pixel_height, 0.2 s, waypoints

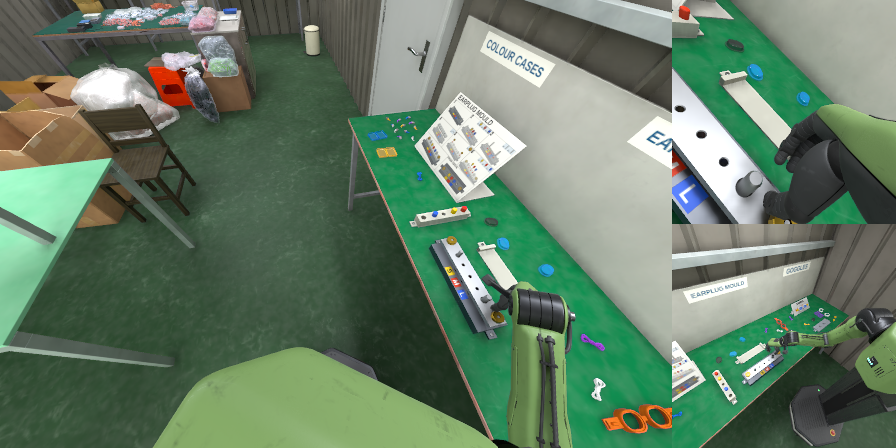R 444 615 177, -1 100 0, 86 0 51, 31, tips 18 26 124, 24 72 125, 6 72 125, -10 40 66. Base. Camera 691, 0 81 58, 100 0 0

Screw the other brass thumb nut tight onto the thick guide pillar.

R511311076500508500504t497496500i499499500m500499500r500500500 B500500500
